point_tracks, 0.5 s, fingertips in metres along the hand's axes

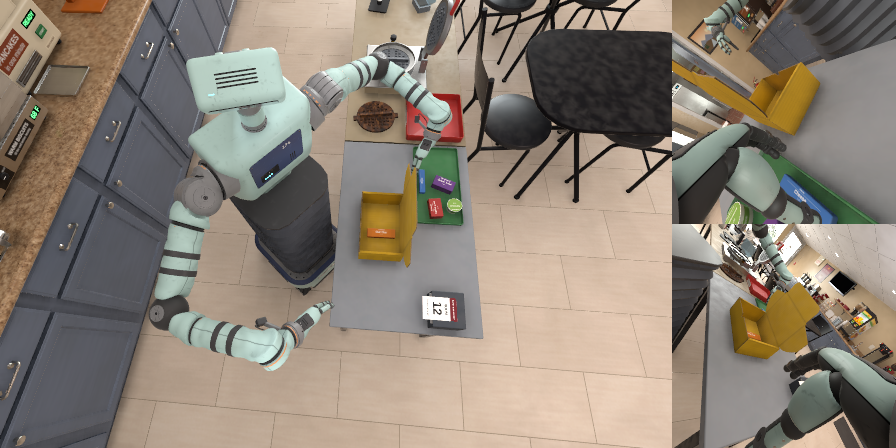R -58 264 901, 16 26 95, 75 -65 5, 81, tips 13 -10 103, 18 89 104, 3 90 105. L 328 -242 1251, 5 44 89, 45 -81 38, 73, tips 13 3 105, 18 -82 105, 3 -82 105. Base. Camera 1171, -3 -38 -93
0: (304.1, 315.4, 0.787)
1: (301.5, 326.4, 0.899)
2: (328.0, 303.0, 0.904)
3 thumb: (0.013, -0.010, 0.103)
4 index: (0.018, 0.089, 0.104)
5 middle: (0.003, 0.090, 0.105)
10: (423.0, 142.1, 1.144)
11: (421.0, 153.9, 1.269)
12: (412.8, 171.0, 1.234)
13 thumb: (0.013, 0.003, 0.105)
14 index: (0.018, -0.082, 0.105)
15 middle: (0.003, -0.082, 0.105)
base: (0.000, 0.000, 0.000)

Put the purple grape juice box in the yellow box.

0: (304.1, 315.5, 0.787)
1: (301.5, 326.5, 0.898)
2: (328.0, 303.1, 0.904)
10: (452.6, 158.6, 1.139)
11: (447.2, 166.8, 1.265)
12: (439.1, 184.9, 1.235)
15 middle: (0.003, -0.083, 0.105)
